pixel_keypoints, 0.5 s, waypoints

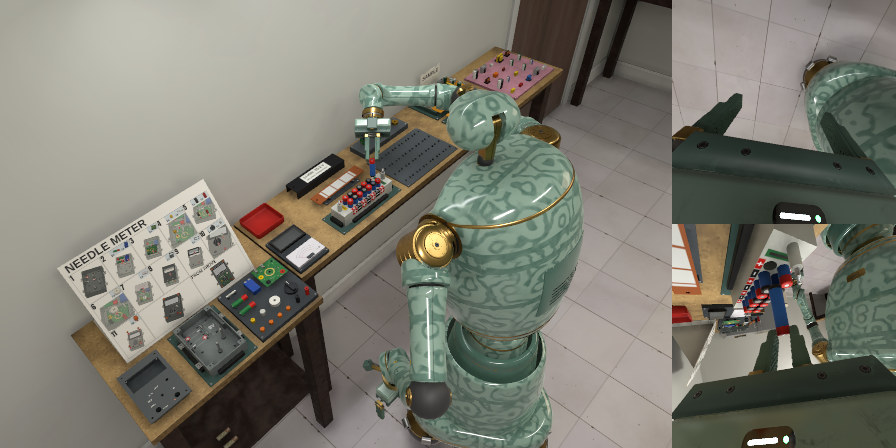R 112 -208 1642, -4 97 -24, 99 1 -12, 17. L 172 519 1557, 7 70 71, 70 -54 46, 110. Base. Camera 1983, -7 -70 -71

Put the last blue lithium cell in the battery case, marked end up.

R537360514531412514540412515 L557731500
